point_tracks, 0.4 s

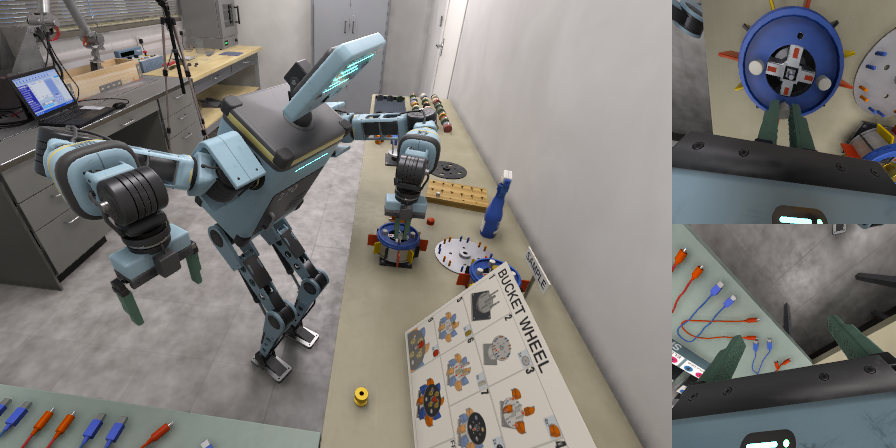R -303 129 620, -3 82 56, 54 -46 70, 110. L 191 30 1014, -3 83 56, 99 9 -8, 14. Base. Camera 708, 3 -82 -57
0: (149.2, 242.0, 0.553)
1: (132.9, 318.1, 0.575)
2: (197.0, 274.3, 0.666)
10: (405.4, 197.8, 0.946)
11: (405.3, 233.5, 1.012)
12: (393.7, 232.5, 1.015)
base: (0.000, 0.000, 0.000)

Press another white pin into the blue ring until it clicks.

0: (149.2, 242.0, 0.553)
1: (132.9, 318.2, 0.575)
2: (197.0, 274.3, 0.666)
10: (404.9, 201.0, 0.952)
11: (402.4, 236.1, 1.018)
12: (395.6, 235.5, 1.020)
